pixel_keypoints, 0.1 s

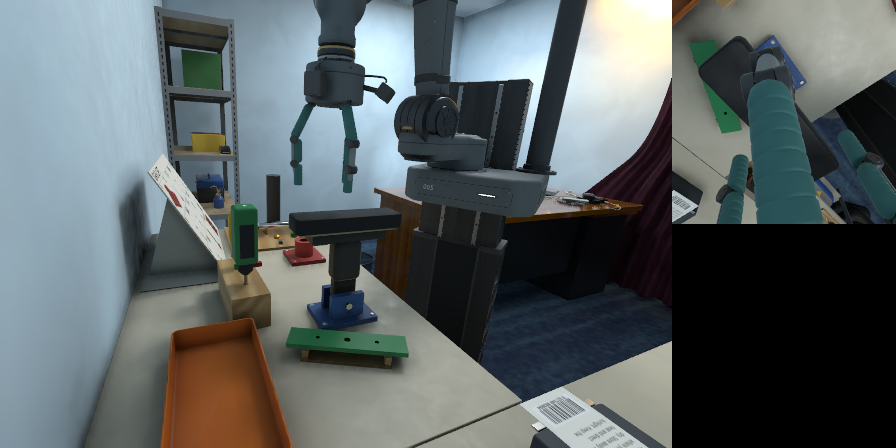R -10 -76 603, -5 96 28, -50 -27 82, 104. Base. Camera 1169, 5 -96 -28

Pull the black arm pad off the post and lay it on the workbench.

R505357520516466518490446524 B500500500
